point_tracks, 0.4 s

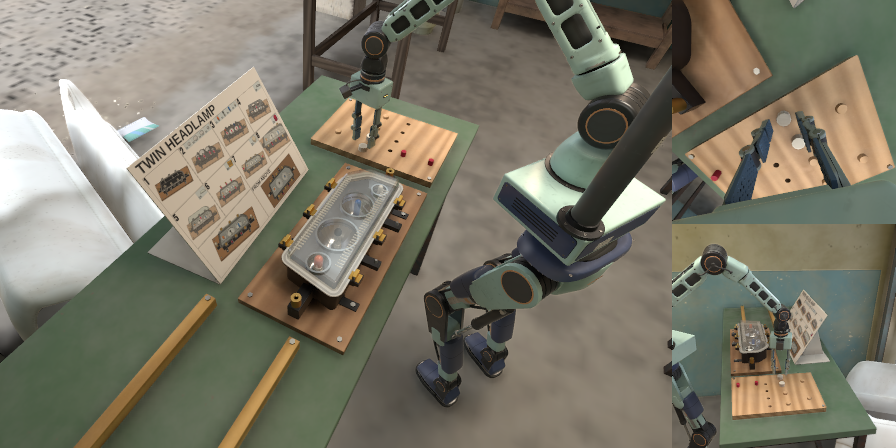R 81 -251 1204, -6 66 75, -74 -53 41, 43. Base. Camera 765, 6 -67 -74
0: (368.4, 98.5, 1.114)
1: (371.9, 140.3, 1.191)
2: (354.9, 130.5, 1.217)
base: (0.000, 0.000, 0.000)

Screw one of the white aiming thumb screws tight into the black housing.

0: (367.8, 102.7, 1.124)
1: (371.3, 144.0, 1.201)
2: (354.5, 134.1, 1.227)
